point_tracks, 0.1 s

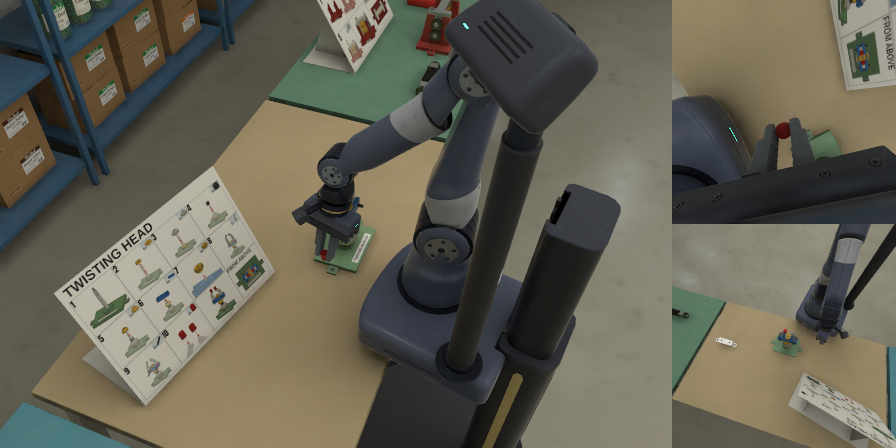R -23 59 1289, -14 75 64, -83 -44 34, 17. Base. Camera 1152, 0 -69 -73
0: (331.8, 207.2, 1.212)
1: (331.4, 255.2, 1.283)
2: (316.8, 247.2, 1.295)
base: (0.000, 0.000, 0.000)

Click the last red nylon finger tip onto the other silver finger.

0: (344.1, 184.0, 1.227)
1: (334.3, 230.6, 1.300)
2: (328.2, 224.9, 1.309)
